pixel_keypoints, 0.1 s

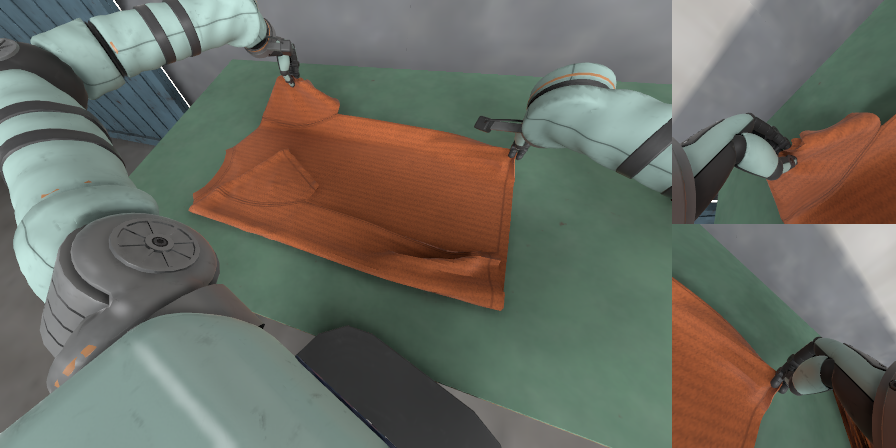R 342 -135 488, 15 46 88, 57 -77 30, 0, tips 12 54 95, 17 34 100, 4 35 100. L -103 -338 607, 13 49 86, -27 86 -44, 1, tips 14 -35 102, 18 -48 104, 4 -49 104. Base. Head 38 50. Camera 466, -14 -49 -86

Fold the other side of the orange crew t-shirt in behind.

R716310478677401481681387485t505514489i499488492m500497498 L431194459449289468451284464t501490496i499507498m500502499 B500500500
